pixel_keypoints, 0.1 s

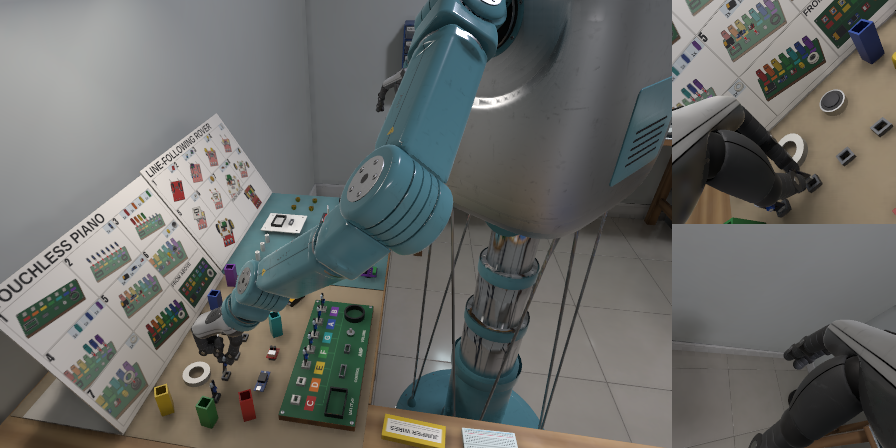R 174 -341 1323, 2 85 53, -62 -40 67, 96, tips 15 -12 123, 21 106 124, 4 106 125. L -204 242 785, 2 85 53, 98 9 -17, 0, tips 15 -36 125, 17 -52 126, 6 -44 65. Base. Camera 668, -2 -85 -53

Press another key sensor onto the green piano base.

R558272500 L394620482413695483399693484t501495499i500500498m500500501 B500500500
